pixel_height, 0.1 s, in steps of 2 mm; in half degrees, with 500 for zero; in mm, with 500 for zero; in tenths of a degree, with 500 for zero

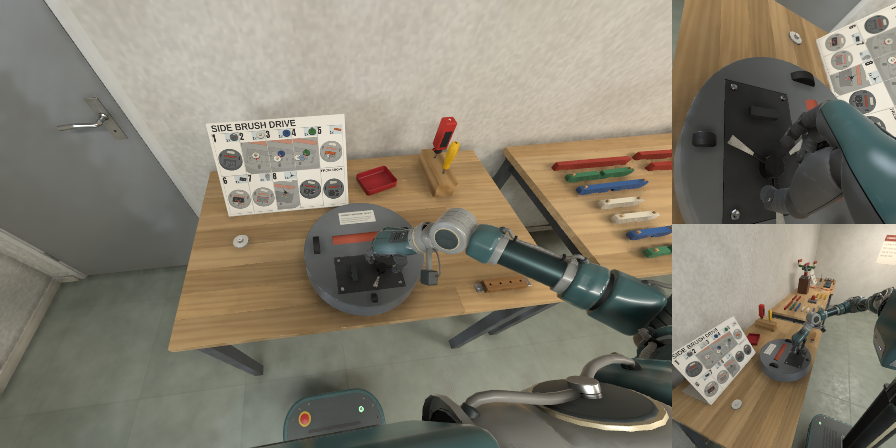R 119 601 310, -1 100 1, -92 -1 39, 31, tips 15 14 124, 16 78 125, 6 44 74, -10 40 66, -21 39 59. Base. Camera 1492, 0 81 59, 100 0 0

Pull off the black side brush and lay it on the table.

R381266439500500500490t500505499i500494499m500500500r500500500l500500499 B500500500
